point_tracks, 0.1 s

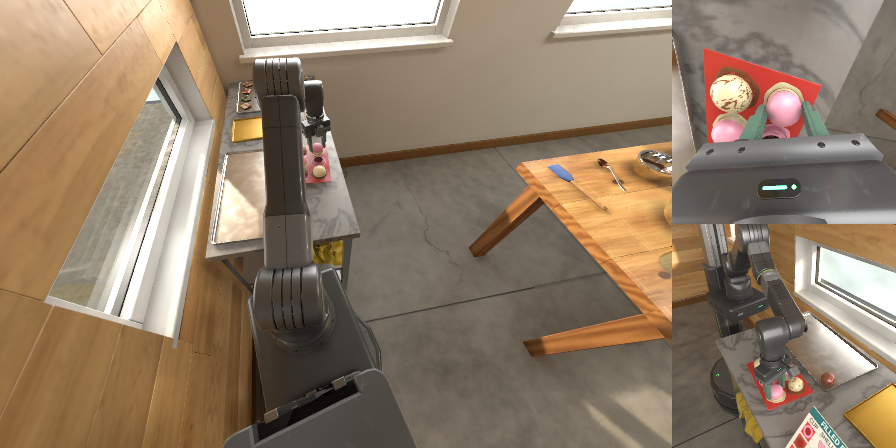R -81 -333 1012, 0 57 82, 88 -39 27, 50. Base. Camera 692, 0 -56 -83
0: (314.4, 119.8, 0.913)
1: (308.9, 148.1, 1.002)
2: (323.6, 143.2, 1.021)
base: (0.000, 0.000, 0.000)

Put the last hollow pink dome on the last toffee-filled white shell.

0: (314.3, 119.9, 0.913)
1: (307.5, 148.6, 1.001)
2: (324.7, 142.9, 1.023)
